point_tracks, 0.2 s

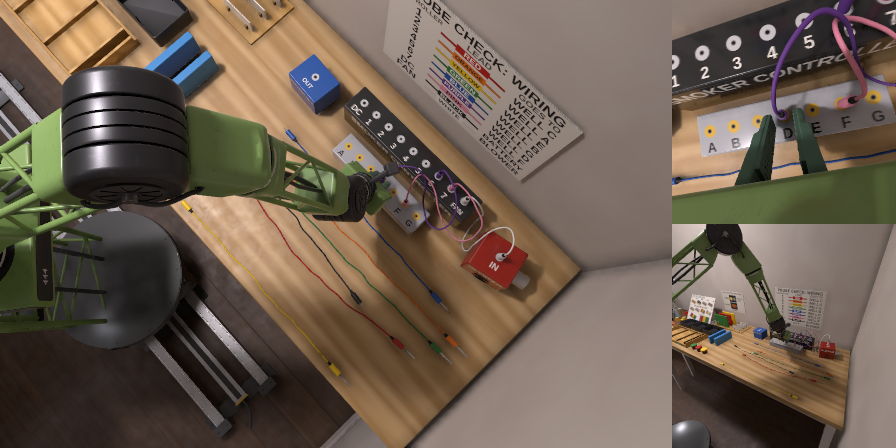R 104 -100 1156, 41 -22 88, 69 71 -14, 24. Camera 1188, -3 -17 -99
0: (361.3, 187.4, 1.050)
1: (373.7, 172.5, 1.159)
2: (387.2, 185.9, 1.153)

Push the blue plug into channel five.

0: (356.2, 188.9, 1.020)
1: (369.5, 173.4, 1.129)
2: (383.3, 187.2, 1.123)
